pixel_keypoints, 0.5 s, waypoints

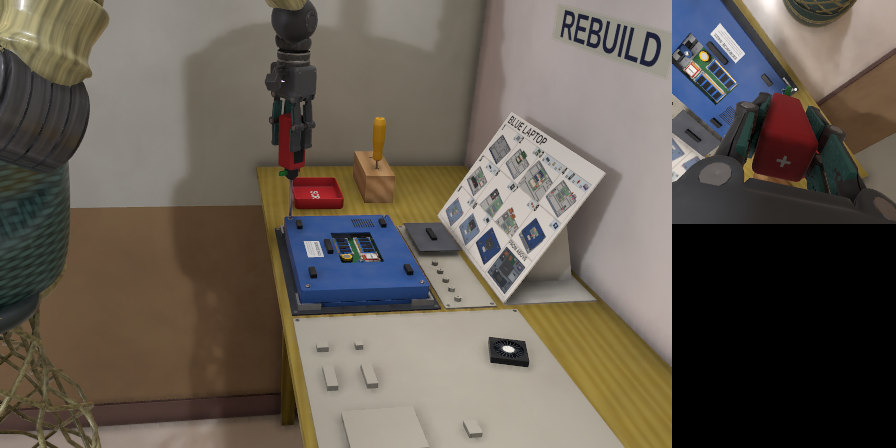R -89 -173 1366, -5 91 40, -70 -32 64, 41. Camera 607, 5 -91 -40

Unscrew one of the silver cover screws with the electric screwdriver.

R461267494467362497450353493
